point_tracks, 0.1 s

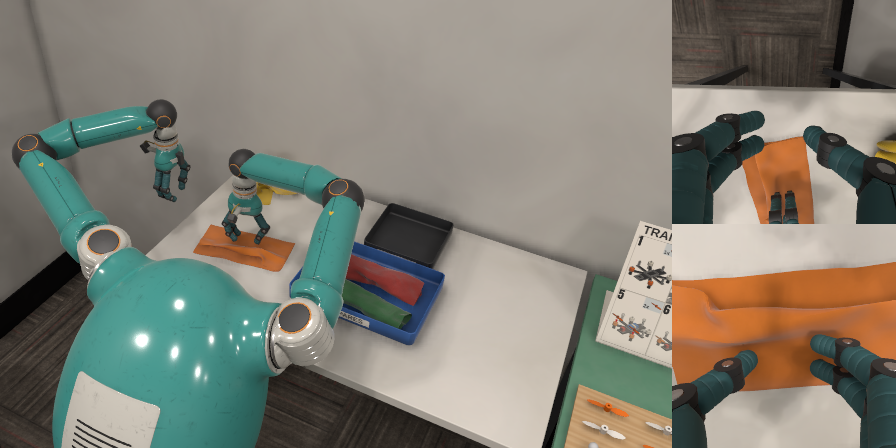R -237 33 1711, -6 76 64, -95 -23 19, 43, tips 0 -31 145, 12 30 146, -12 29 146. L -424 -90 1708, -2 74 67, 45 -59 67, 32, tips 0 25 145, 12 -24 147, -12 -24 147. Base. Camera 1163, 5 -77 -64
0: (244.1, 199.9, 1.634)
1: (256.6, 238.3, 1.705)
2: (234.5, 232.6, 1.717)
3: (0.000, -0.031, 0.145)
4: (0.012, 0.030, 0.146)
5: (-0.012, 0.029, 0.146)
10: (167.8, 152.3, 1.627)
11: (180.6, 183.7, 1.725)
12: (168.5, 194.6, 1.691)
13: (0.000, 0.025, 0.145)
14: (0.012, -0.024, 0.147)
15: (-0.012, -0.024, 0.147)
base: (0.000, 0.000, 0.000)

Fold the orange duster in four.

0: (244.7, 202.0, 1.641)
1: (257.0, 240.2, 1.712)
2: (234.8, 234.6, 1.724)
5: (-0.012, 0.030, 0.146)
10: (167.9, 152.3, 1.627)
11: (180.7, 183.7, 1.725)
12: (168.5, 194.7, 1.690)
14: (0.012, -0.024, 0.146)
